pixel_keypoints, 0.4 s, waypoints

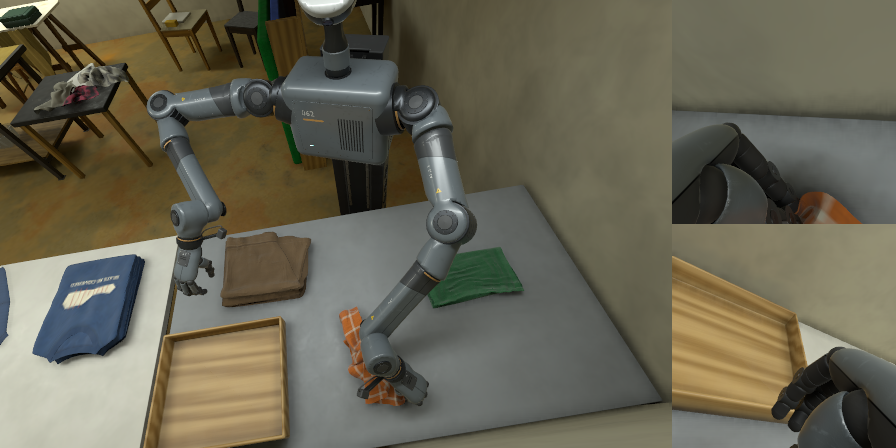R -385 171 904, 11 54 83, -35 81 -48, 34, tips 17 21 124, 26 72 125, 6 72 124, -15 72 121. L 195 470 849, 7 54 84, -87 -39 32, 0, tips 16 -41 124, 24 -52 125, 6 -52 125, -13 -48 121. Base. Camera 999, -10 -56 -82

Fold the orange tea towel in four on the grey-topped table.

R349559500374574498366595502t500500499i500500500m500500500r500500500 L577741472566744475574750475t506463480i498523489m500512493r500500500 B500500500
